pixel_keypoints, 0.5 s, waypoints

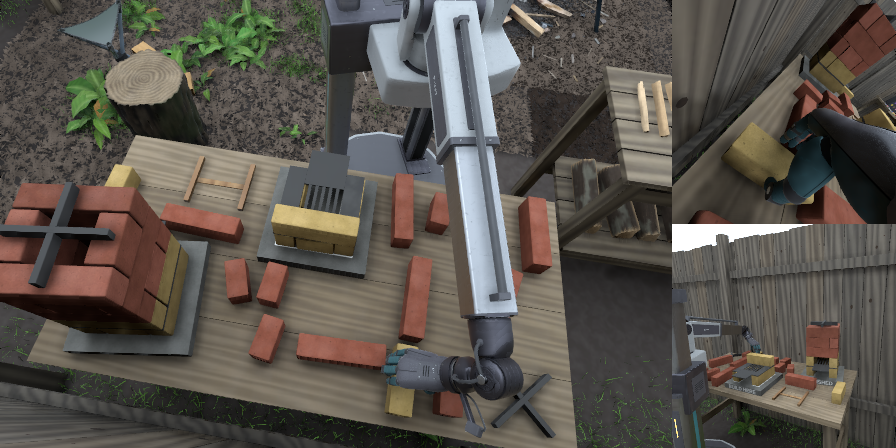R 152 340 859, -5 43 90, -98 -19 4, 56, tips 15 13 122, 21 83 123, 4 86 122, -12 87 119, -28 88 105. Base. Camera 990, 4 -44 -90

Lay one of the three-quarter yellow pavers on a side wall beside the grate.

R579727533585740528549729529t500495500i500504499m500500500r500500500l500500500 B500500500
